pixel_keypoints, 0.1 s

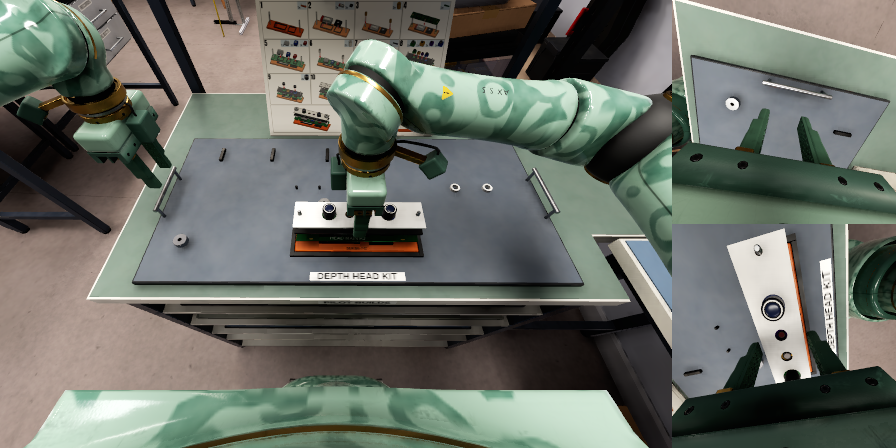R 39 -19 436, 1 53 85, -1 85 -53, 61. L -320 -94 465, -1 54 84, 2 -84 54, 39. Base. Head 0 58. Camera 453, 0 -53 -85

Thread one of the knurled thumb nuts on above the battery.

R534383447524441461528501457 L274346494328415496319452497 E500499
